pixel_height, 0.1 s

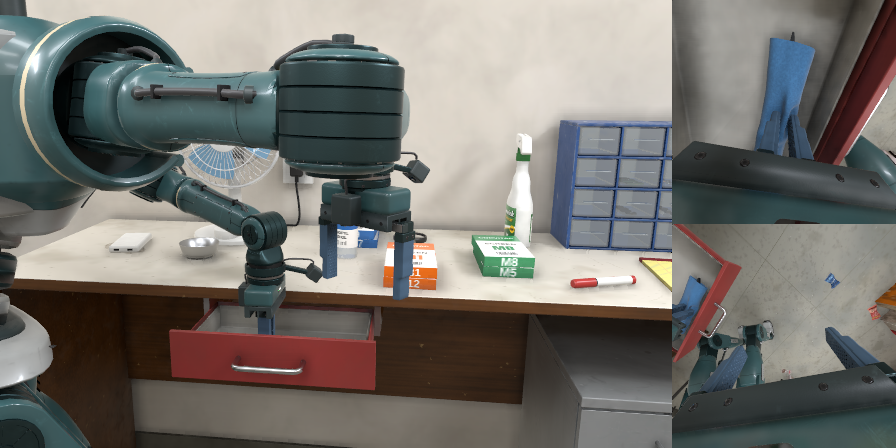R 37 232 719, 0 100 0, 72 0 -69, 110. L -119 436 960, 0 100 -1, -13 -1 -99, 13. Base. Camera 469, 0 22 98, 100 -1 0

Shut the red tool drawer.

R362277238 L266345035500500500500 B500500500
